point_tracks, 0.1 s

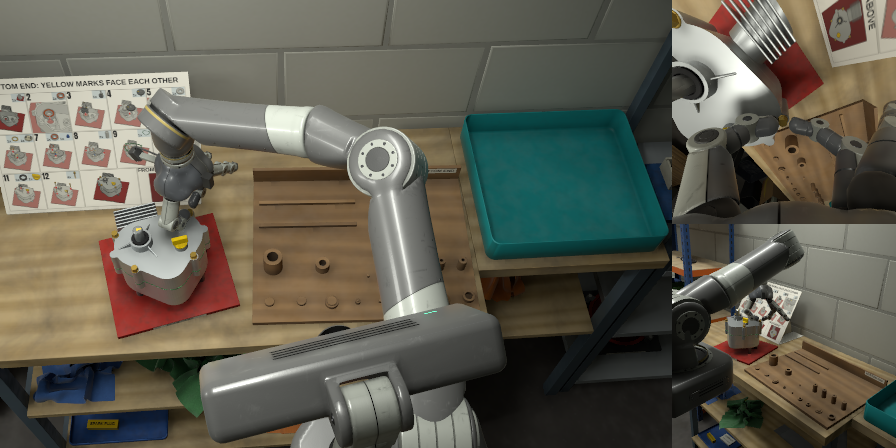R -289 -26 1525, -4 54 84, 41 -76 51, 12, tips 0 -19 157, 30 125 157, 0 17 160, -30 125 157. Base. Camera 1441, 4 -54 -84
0: (180.8, 173.6, 1.424)
1: (184.3, 215.8, 1.517)
2: (192.5, 203.5, 1.534)
3: (0.000, -0.019, 0.157)
4: (0.030, 0.125, 0.157)
5: (0.000, 0.017, 0.160)
6: (-0.030, 0.125, 0.157)
base: (0.000, 0.000, 0.000)

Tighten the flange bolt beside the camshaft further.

0: (180.7, 173.6, 1.424)
1: (185.2, 214.3, 1.519)
2: (191.5, 205.0, 1.531)
3: (0.000, -0.014, 0.158)
5: (0.000, 0.011, 0.160)
